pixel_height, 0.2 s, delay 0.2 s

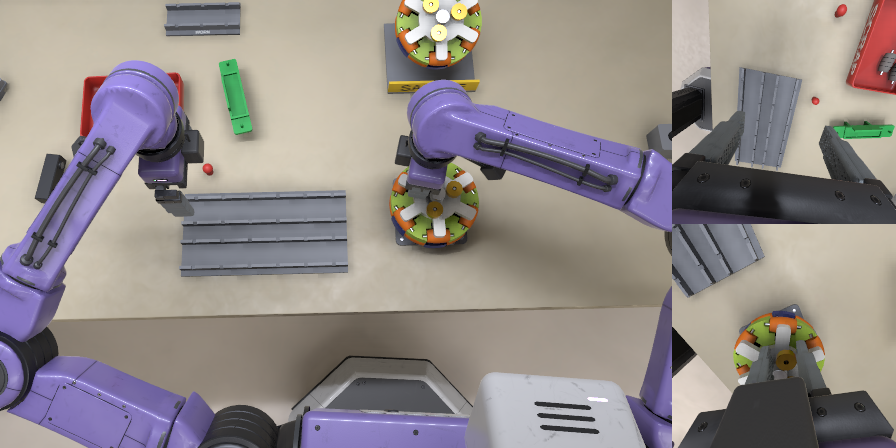R 132 864 329, 0 100 0, 21 0 98, 32. L -216 786 306, 0 100 0, -3 0 100, 94. Base. Camera 963, 0 96 29, 100 0 0

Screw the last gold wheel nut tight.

R419179099500501500490 L183175177 B500500500
